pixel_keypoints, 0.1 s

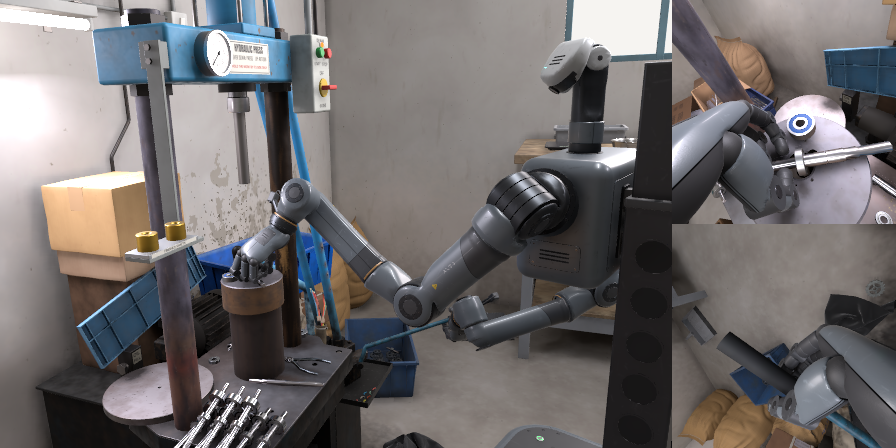R 345 271 1580, -18 -23 96, 23 93 27, 17, tips 17 30 124, 25 64 125, 6 64 125, -14 64 121. L -188 126 1229, -11 86 49, 72 -27 64, 7, tips 17 -30 107, 25 -62 109, 6 -44 75, -13 -40 67. Base. Camera 1168, -4 -97 -24

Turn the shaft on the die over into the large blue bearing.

R632661500614625499617646501t500500500i500500500m500500500r500500500 L420514500421579498414583502t500499500i500505500m500500500r500500500 B500500500
